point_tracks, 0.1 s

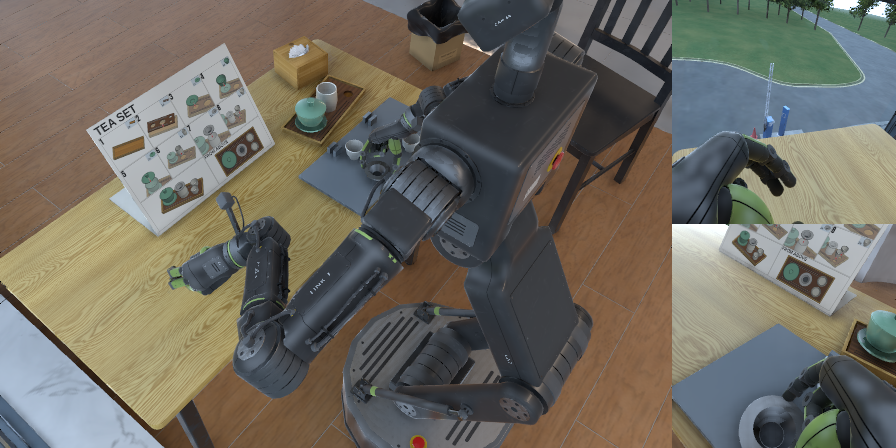R 110 -147 1539, -13 86 50, -95 -25 18, 41, tips 15 8 124, 15 84 125, 6 44 63, -10 41 57, -22 42 51. L -308 86 1207, -54 6 84, 67 -57 47, 31, tips 15 -24 124, 24 -70 125, 6 -70 125, -10 -40 66, -21 -39 60. Base. Camera 1158, 1 -62 -78
0: (385.1, 123.4, 1.479)
1: (388.5, 169.4, 1.533)
2: (366.0, 163.9, 1.544)
3: (0.015, 0.008, 0.124)
4: (0.015, 0.084, 0.125)
5: (0.006, 0.044, 0.063)
6: (-0.010, 0.041, 0.057)
7: (-0.022, 0.042, 0.051)
10: (205.3, 264.9, 1.106)
11: (194.3, 257.4, 1.219)
12: (174.7, 272.4, 1.195)
13: (0.015, -0.024, 0.124)
14: (0.024, -0.070, 0.125)
15: (0.006, -0.070, 0.125)
16: (-0.010, -0.040, 0.066)
17: (-0.021, -0.039, 0.060)
base: (0.000, 0.000, 0.000)

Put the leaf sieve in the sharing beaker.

0: (384.8, 116.0, 1.469)
1: (385.0, 161.9, 1.524)
2: (368.0, 157.5, 1.533)
3: (0.016, 0.020, 0.124)
4: (0.016, 0.074, 0.125)
5: (0.006, 0.045, 0.062)
6: (-0.010, 0.042, 0.056)
7: (-0.021, 0.041, 0.052)
10: (205.2, 265.0, 1.106)
11: (194.3, 257.4, 1.219)
12: (174.6, 272.5, 1.195)
14: (0.024, -0.069, 0.125)
15: (0.007, -0.070, 0.125)
16: (-0.010, -0.040, 0.065)
17: (-0.021, -0.040, 0.060)
